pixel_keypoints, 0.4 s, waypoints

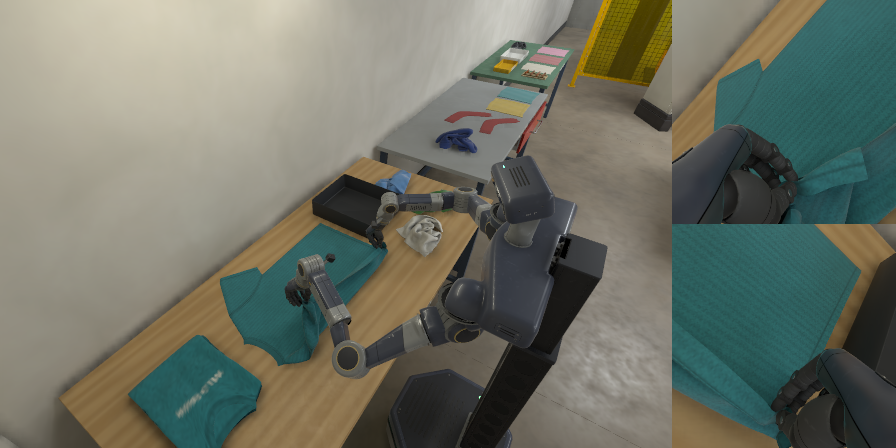R 190 97 1633, 34 85 41, -75 -2 66, 0, tips 11 47 121, 20 56 125, 3 59 125, -13 51 122, -28 53 109. L -109 273 1331, 17 86 49, 68 26 -68, 0, tips 18 -48 121, 23 -59 126, 4 -55 124, -12 -52 122, -28 -54 109. Base. Camera 1987, 0 -77 -64

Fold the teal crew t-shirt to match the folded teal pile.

R529497512541532507537531508t509530482i500480490m502488495r500500500l500501500 L453571530462613525459609525t502473483i497523490m501507496r500500500l500500500 B500500500
